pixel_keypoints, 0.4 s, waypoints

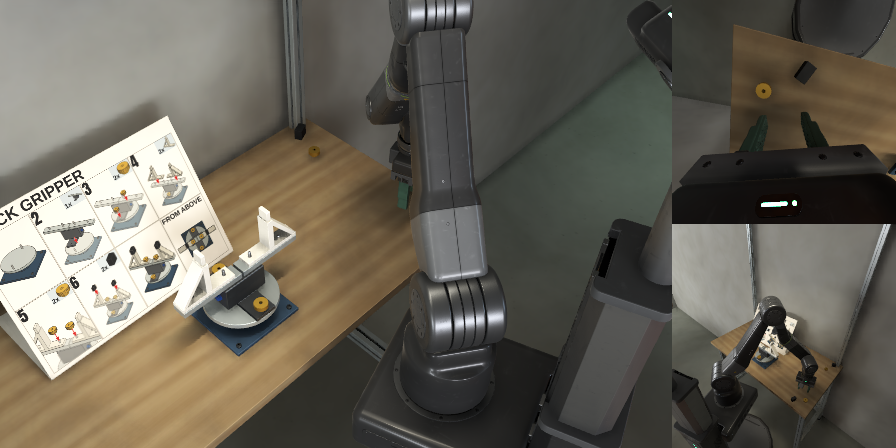R 149 -60 1555, -3 72 69, -45 61 -66, 48. Base. Camera 1131, 0 -70 -71

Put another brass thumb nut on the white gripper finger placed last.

R595402520592452521588483520 B500500500
